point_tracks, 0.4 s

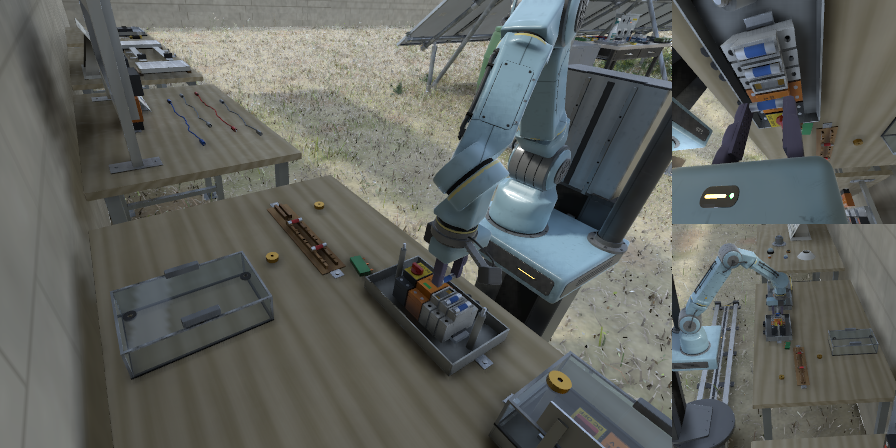R 180 93 623, -6 83 56, -84 26 -47, 36. Base. Camera 524, 5 -83 -56
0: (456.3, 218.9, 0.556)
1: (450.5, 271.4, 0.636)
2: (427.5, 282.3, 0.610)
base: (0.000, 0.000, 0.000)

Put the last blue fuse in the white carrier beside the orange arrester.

0: (457.0, 227.4, 0.560)
1: (450.0, 279.6, 0.638)
2: (430.9, 288.9, 0.616)
